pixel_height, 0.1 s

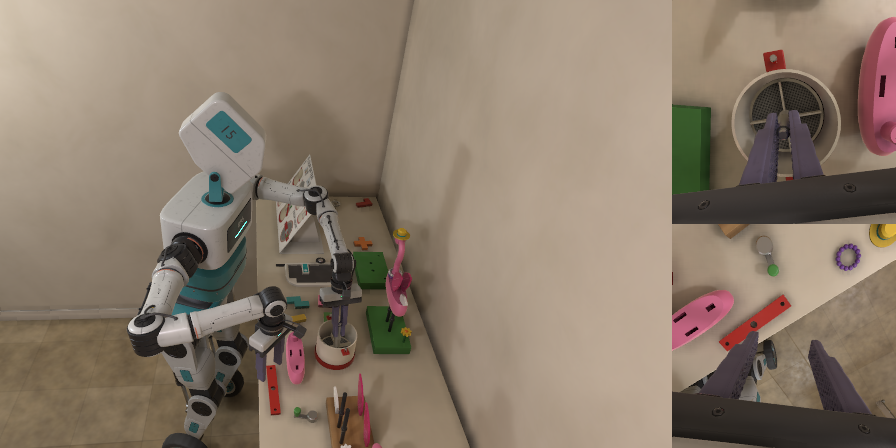R -64 1151 913, 0 100 0, -54 0 -84, 62. L 143 1231 1143, 6 98 -20, -95 0 -30, 13. Base. Camera 1343, 6 57 82, 99 -11 0

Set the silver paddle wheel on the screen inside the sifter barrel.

R269367192 L338332106500500500487
